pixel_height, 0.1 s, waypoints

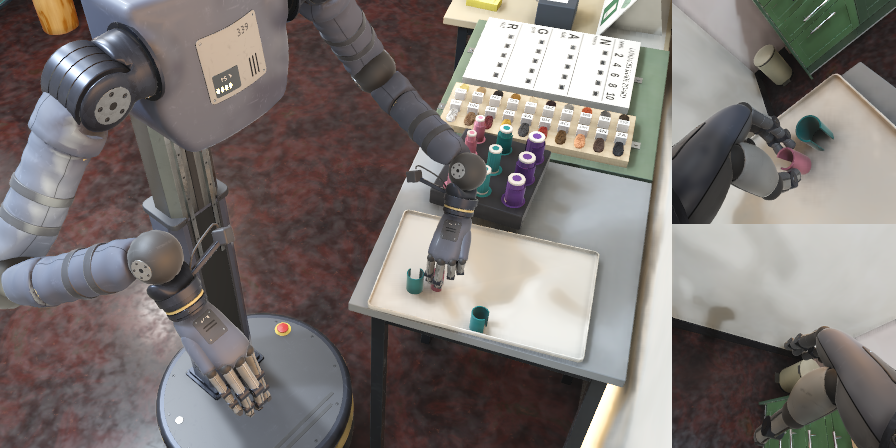R -174 952 617, 0 100 0, 74 0 -67, 96, tips 15 -12 123, 21 106 124, 4 106 125, -13 107 122, -28 104 102. L 175 1187 1001, 0 100 0, 36 0 93, 23, tips 15 -25 125, 24 -63 126, 6 -63 126, -10 -41 66, -21 -40 59. Base. Camera 1234, -2 72 69, 100 3 0

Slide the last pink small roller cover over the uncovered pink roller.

R233374283 L439260079500500500483t502476492i498510496m499510495r500500497l500500497 B499500500
